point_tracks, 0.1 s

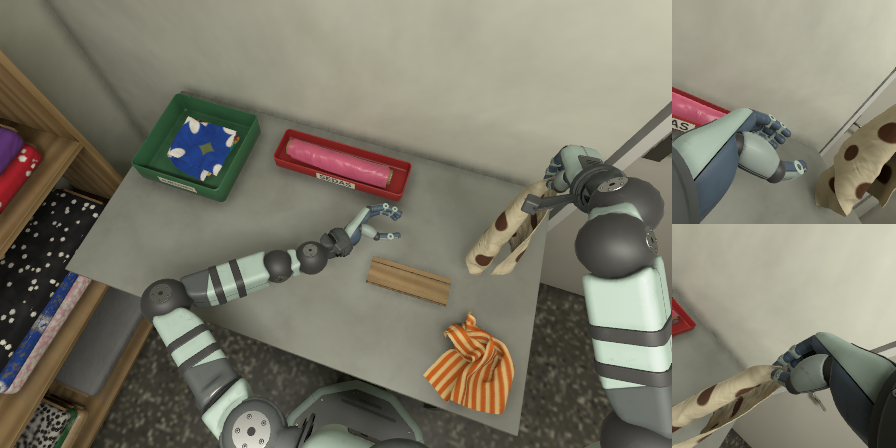R 350 -69 644, 6 25 97, 24 -94 22, 0, tips 12 37 103, 17 46 105, 3 45 104, -11 42 102. L 132 1 875, 99 13 5, -10 91 -40, 37, tips 13 -14 104, 18 -64 105, 3 -64 105, -11 -65 102. Base. Camera 957, -1 -41 -91
0: (592.2, 149.1, 0.528)
1: (549.6, 186.3, 0.642)
2: (551.1, 174.9, 0.646)
3: (0.012, 0.037, 0.103)
4: (0.017, 0.046, 0.105)
5: (0.003, 0.045, 0.104)
6: (-0.011, 0.042, 0.102)
10: (341.2, 216.3, 0.869)
11: (394.5, 235.3, 0.863)
12: (395.5, 211.6, 0.886)
13: (0.013, -0.014, 0.104)
14: (0.018, -0.064, 0.105)
15: (0.003, -0.064, 0.105)
16: (-0.011, -0.065, 0.102)
base: (0.000, 0.000, 0.000)

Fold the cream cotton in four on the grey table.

0: (593.1, 146.5, 0.523)
1: (550.2, 184.9, 0.637)
2: (551.8, 173.5, 0.641)
3: (0.014, 0.048, 0.098)
4: (0.017, 0.037, 0.101)
5: (0.004, 0.044, 0.103)
10: (340.8, 217.2, 0.868)
11: (394.6, 235.2, 0.861)
12: (395.2, 211.5, 0.884)
13: (0.013, -0.015, 0.104)
16: (-0.010, -0.065, 0.102)
